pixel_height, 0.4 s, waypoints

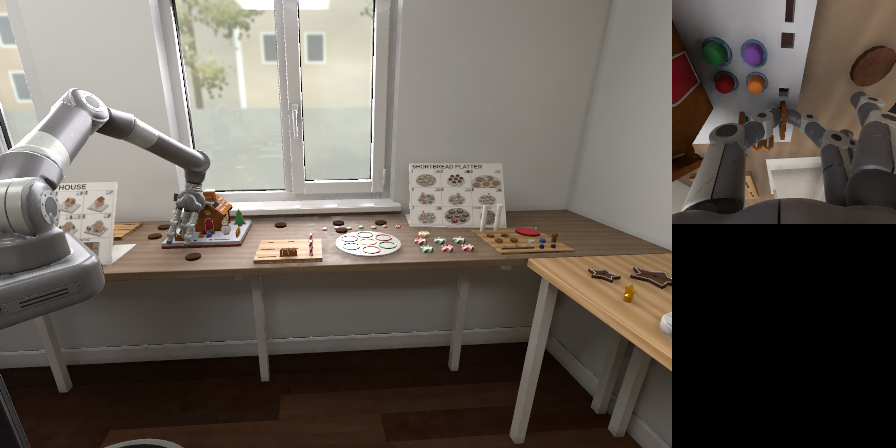R -587 452 1240, -23 97 -10, 8 -8 -99, 2, tips 0 -14 176, 30 95 176, 0 11 178, -30 96 176. Base. Camera 505, 0 32 95, 100 1 0

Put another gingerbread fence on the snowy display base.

R187233050499500500498t500507497i500500500m500491496r500500500 B500500500
